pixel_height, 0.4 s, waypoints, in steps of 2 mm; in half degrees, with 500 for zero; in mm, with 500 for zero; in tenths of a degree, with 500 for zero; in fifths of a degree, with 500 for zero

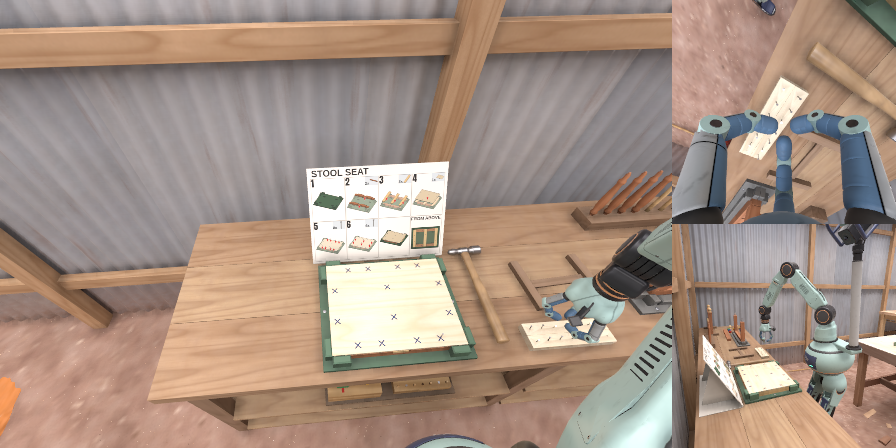R 527 655 285, -1 100 0, -9 0 100, 16, tips 0 -16 133, 14 8 133, -13 8 132. Base. Head -5 48. Camera 1563, 0 74 67, 100 0 0

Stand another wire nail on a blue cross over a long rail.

R615321447500500499499t500500500i500500500m500500500 B500500500
